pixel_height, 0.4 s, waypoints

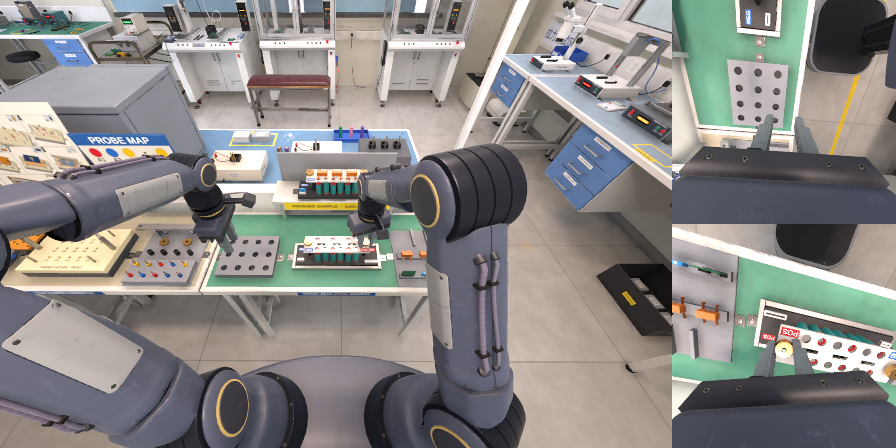R 91 605 436, 0 100 -1, -95 0 -32, 23. L -272 511 367, 0 100 0, 0 0 -100, 30. Base. Head 0 50. Camera 698, 0 77 64, 100 0 0

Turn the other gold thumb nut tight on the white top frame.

R365241093500539500477 L230241186 B500500500
